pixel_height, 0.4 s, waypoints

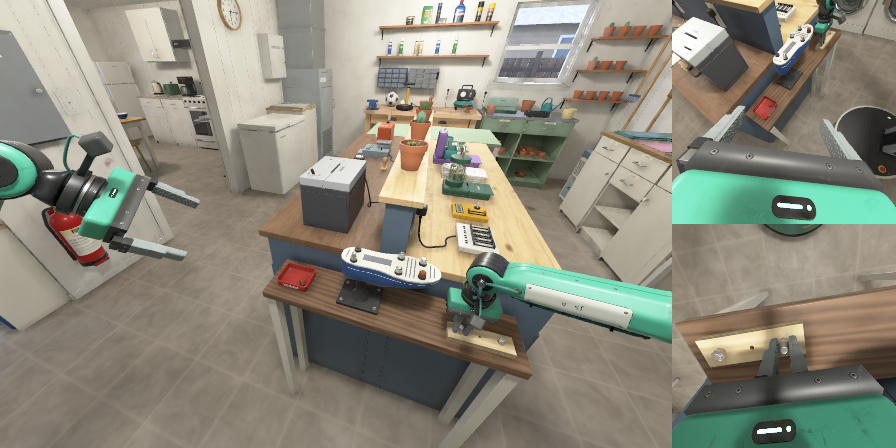R 334 587 376, 0 100 -1, -95 0 31, 15. L -275 244 360, 68 65 34, 16 32 -93, 110. Base. Camera 618, 0 55 83, 100 0 0

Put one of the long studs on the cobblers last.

R446311139547476494485 L184225373500500500500 B500500500
